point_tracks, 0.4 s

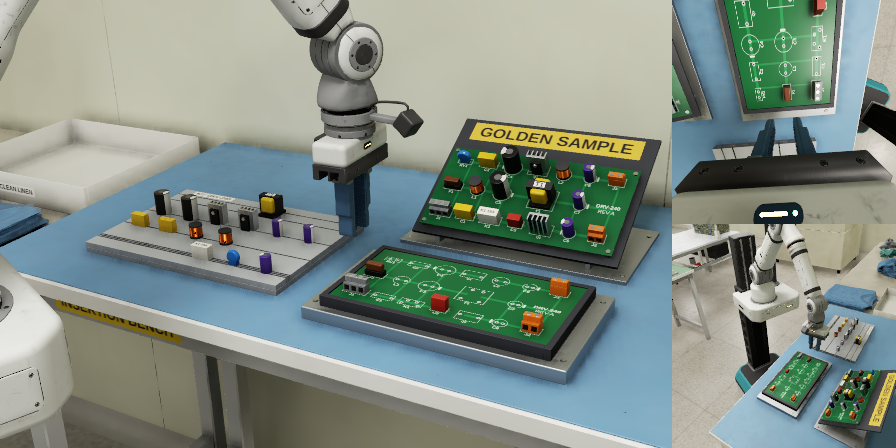R 23 -3 1180, 5 92 38, -51 35 -78, 25. Base. Camera 553, -5 -92 -39
0: (349.0, 131.5, 1.134)
1: (361.6, 214.6, 1.198)
2: (344.4, 226.9, 1.162)
base: (0.000, 0.000, 0.000)

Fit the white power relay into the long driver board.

0: (277.4, 126.7, 1.170)
1: (292.8, 207.7, 1.234)
2: (274.1, 219.3, 1.199)
